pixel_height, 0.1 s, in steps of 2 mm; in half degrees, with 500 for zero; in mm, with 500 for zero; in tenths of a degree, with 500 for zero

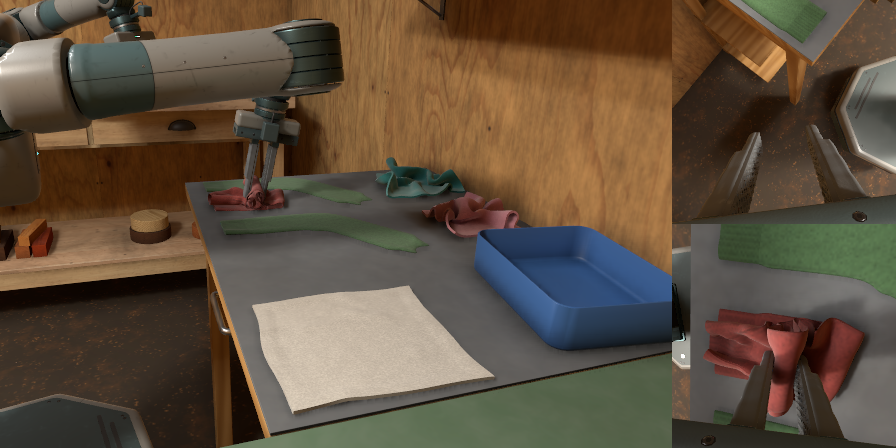R -162 377 1172, -19 98 -6, 94 20 29, 22. L -449 233 1442, 31 94 -15, -42 0 -91, 48. Base. Camera 1203, 1 35 94, 100 -3 0

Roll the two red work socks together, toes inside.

R256190416505499485499 L151100485 B500500500
